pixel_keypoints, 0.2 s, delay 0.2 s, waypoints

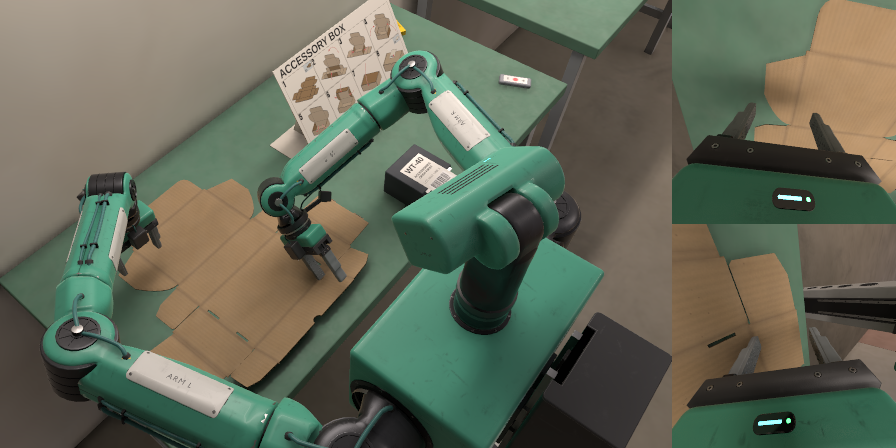R -15 108 1325, 52 78 34, 57 -2 -82, 72. L -416 67 1303, 0 61 79, 64 -61 47, 80. Base. Camera 2017, 0 -60 -80

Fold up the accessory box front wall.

R462509504480573506505576503 L288494503321523503285568504 B500500500
